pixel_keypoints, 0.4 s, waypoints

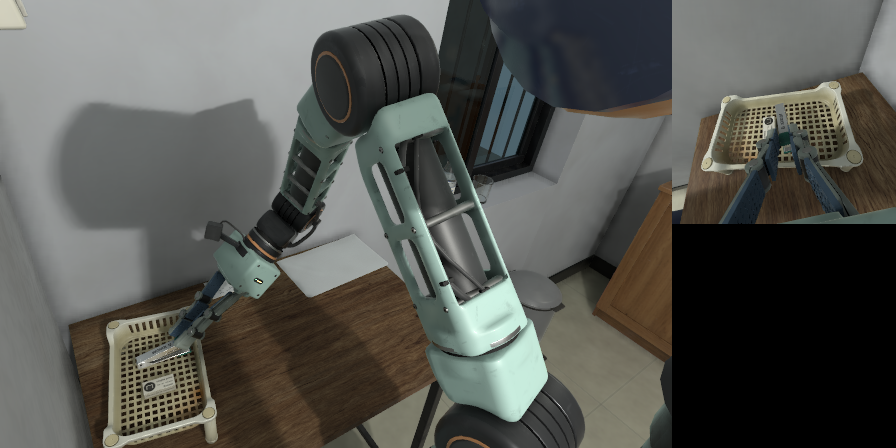R -249 178 729, -67 74 2, -53 -50 68, 16. Camera 678, 8 -83 -56

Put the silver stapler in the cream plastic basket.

R392600518348687522343670515
